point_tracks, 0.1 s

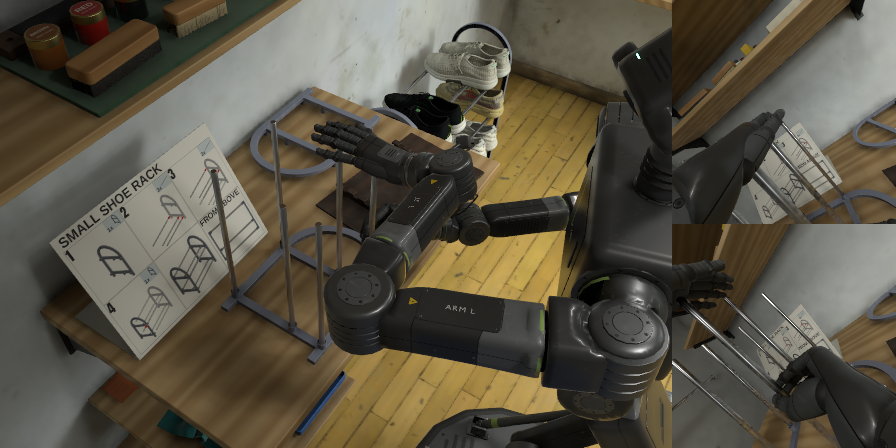R 71 29 1334, -71 52 -48, -70 -61 36, 5, tips 16 36 124, 21 57 126, 4 55 126, -13 53 121, -27 52 110. L 37 -96 1243, -46 34 82, 68 73 8, 30, tips 56 -104 74, 27 -144 96, 5 -154 102, -18 -145 98, -40 -121 88. Base. Camera 1170, 0 -69 -73
0: (409.7, 206.7, 1.391)
1: (375.1, 241.5, 1.329)
2: (365.8, 233.6, 1.338)
3: (0.016, 0.036, 0.124)
4: (0.021, 0.057, 0.126)
5: (0.004, 0.055, 0.126)
6: (-0.013, 0.053, 0.121)
7: (-0.027, 0.052, 0.110)
10: (389.4, 143.1, 1.145)
11: (364.1, 181.2, 1.245)
12: (346.0, 161.5, 1.241)
13: (0.056, -0.104, 0.074)
14: (0.027, -0.144, 0.096)
15: (0.005, -0.154, 0.102)
16: (-0.018, -0.145, 0.098)
17: (-0.040, -0.121, 0.088)
base: (0.000, 0.000, 0.000)

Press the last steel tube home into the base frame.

0: (410.5, 206.6, 1.394)
1: (375.0, 240.1, 1.332)
2: (367.8, 233.8, 1.339)
3: (0.016, 0.052, 0.119)
4: (0.020, 0.045, 0.122)
5: (0.004, 0.052, 0.124)
6: (-0.012, 0.051, 0.120)
7: (-0.027, 0.052, 0.109)
10: (389.2, 143.1, 1.145)
11: (363.9, 181.2, 1.245)
12: (345.8, 161.6, 1.241)
15: (0.004, -0.154, 0.102)
17: (-0.040, -0.123, 0.085)
